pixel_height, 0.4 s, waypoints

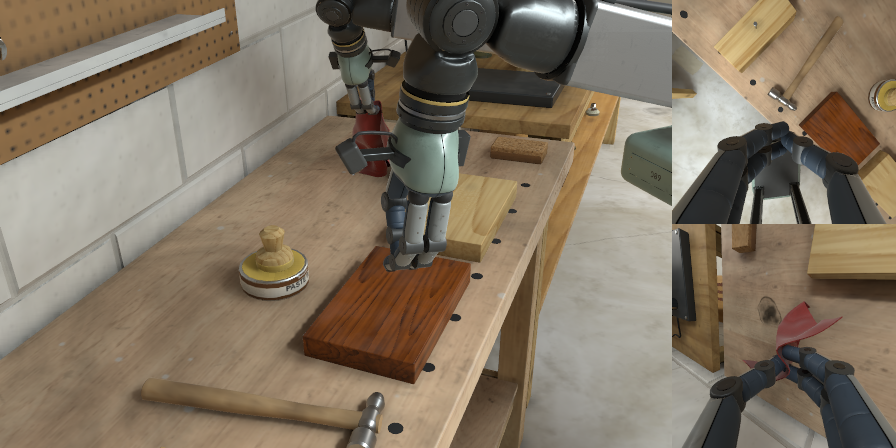R 42 442 1312, 21 87 44, -21 48 -85, 0, tips 0 -7 145, 12 6 146, -12 4 147. L 47 362 608, -16 98 9, -29 -13 95, 0, tips 0 6 144, 12 -3 146, -12 -3 146. Camera 615, -2 47 88, 100 5 0

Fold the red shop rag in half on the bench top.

R363123144517500492501t500513494i500489495m500489495 L469272288496473488500t500499500i500501499m500502500
